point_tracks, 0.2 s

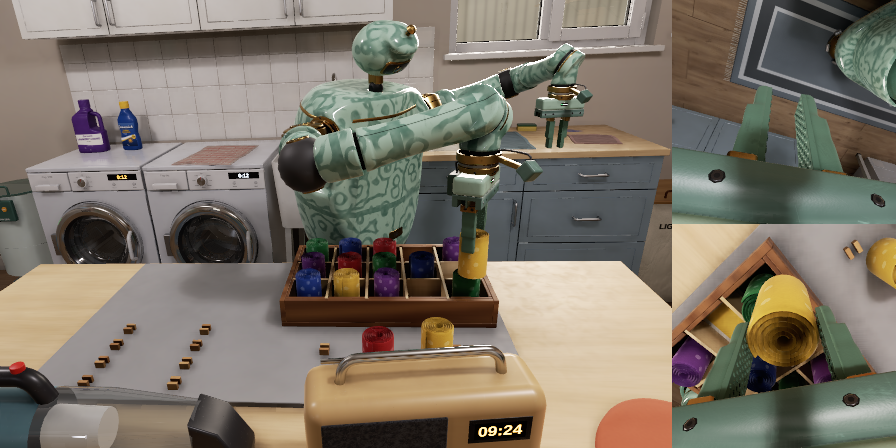R 234 26 790, 5 93 36, -52 33 -79, 49. L 596 -220 1267, 4 93 37, -100 5 -1, 20. Base. Camera 504, -4 -93 -37
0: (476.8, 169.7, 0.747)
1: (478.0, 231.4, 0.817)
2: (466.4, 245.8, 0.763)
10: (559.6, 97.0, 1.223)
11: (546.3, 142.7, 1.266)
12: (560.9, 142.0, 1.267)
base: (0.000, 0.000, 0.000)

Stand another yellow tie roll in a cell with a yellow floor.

0: (470.5, 157.9, 0.793)
1: (471.2, 217.4, 0.862)
2: (460.9, 229.2, 0.812)
10: (559.5, 96.9, 1.223)
11: (546.2, 142.6, 1.267)
12: (560.8, 141.9, 1.267)
